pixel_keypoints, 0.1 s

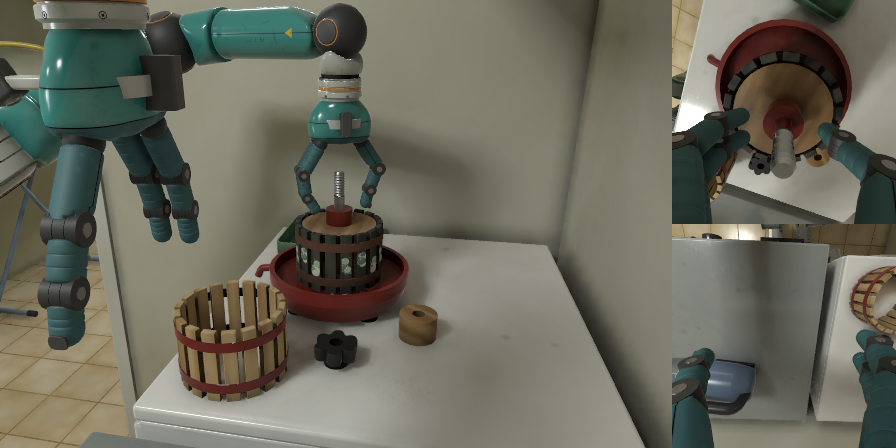R -137 26 346, 0 94 34, 11 -34 93, 126, tips 0 -75 146, 12 74 147, -12 74 147. L 6 -36 770, 0 94 34, 98 -8 21, 63, tips 0 40 146, 12 -39 147, -12 -40 146. Base. Camera 394, 0 -94 -34

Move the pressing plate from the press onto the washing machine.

R269279499 L503356506527472505478477506t500500500i500500500m500500500
